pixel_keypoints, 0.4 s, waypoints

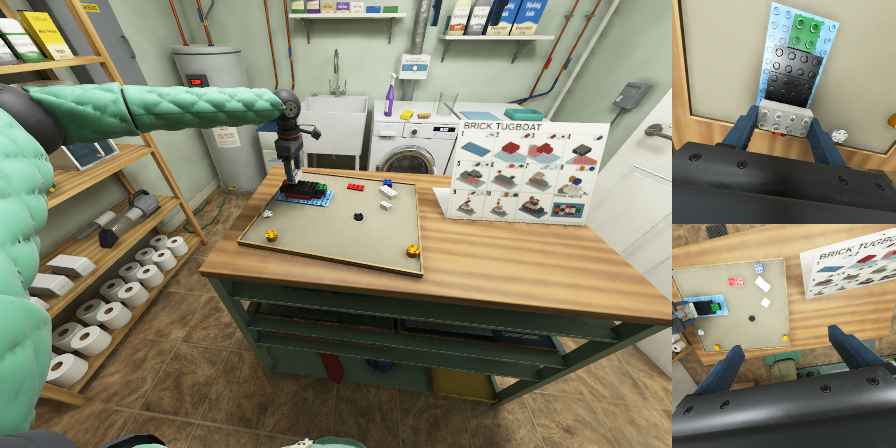R 264 -420 458, 0 76 65, 100 5 -6, 110. L -143 -172 763, 0 76 65, -21 64 -74, 62. Camera 469, 0 -76 -65

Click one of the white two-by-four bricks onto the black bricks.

R654098500595193500660192500 L453374507454434511461419501
